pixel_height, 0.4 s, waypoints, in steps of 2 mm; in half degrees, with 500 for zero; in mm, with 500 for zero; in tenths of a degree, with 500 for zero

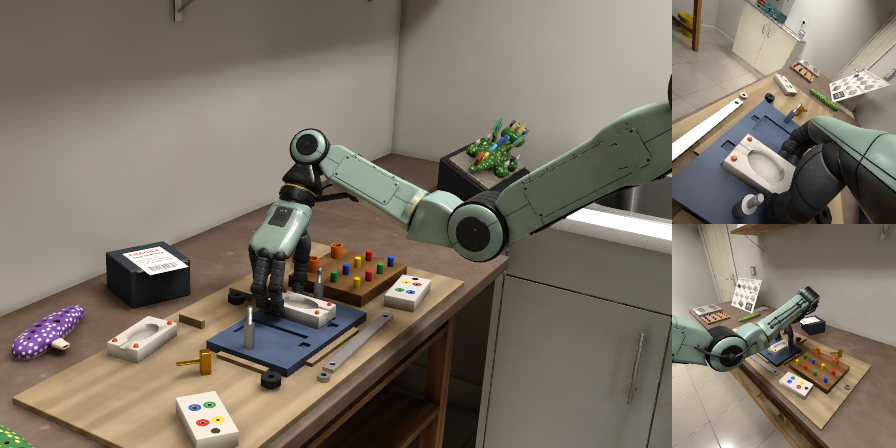R -59 623 1373, 4 100 0, -51 2 -86, 52, tips 20 19 149, 30 90 150, 8 90 150, -13 51 67. Base. Camera 1477, 2 33 94, 100 -5 0

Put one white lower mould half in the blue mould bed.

R284298425500500500485t502529494i499485497m500486496r500499500
